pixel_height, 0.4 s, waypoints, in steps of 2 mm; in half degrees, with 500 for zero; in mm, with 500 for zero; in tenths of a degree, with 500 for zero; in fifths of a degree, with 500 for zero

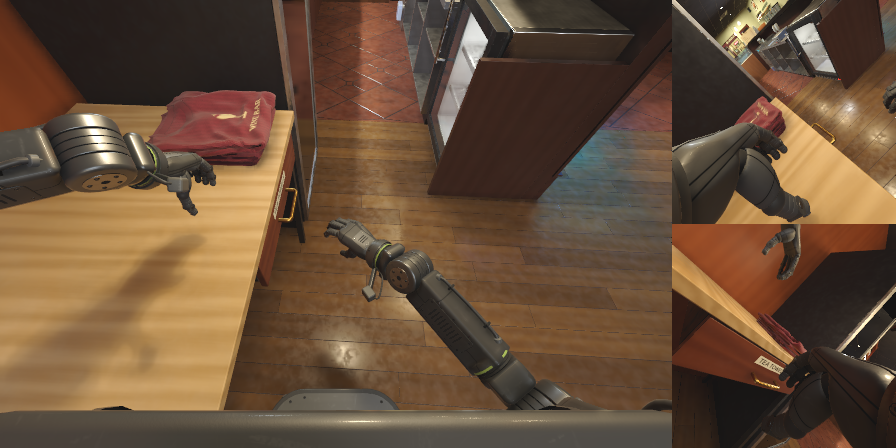R 1 574 352, -42 82 40, -59 -58 57, 45, tips 12 10 105, 18 68 105, 3 68 106, -11 69 102, -23 71 92. L -247 389 344, 1 100 0, -15 0 -99, 59, tips 12 -4 105, 18 -75 105, 3 -75 105, -11 -76 102, -23 -76 91. Base. Head 0 54. Camera 1331, 0 81 58, 100 0 0

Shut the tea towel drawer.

R345241394496509495511t500493500i500507500m500506500r500507500l500506499 L200194471500500500501t500500500i500500500m500501500r500500500l500501501 B500500501 E497496
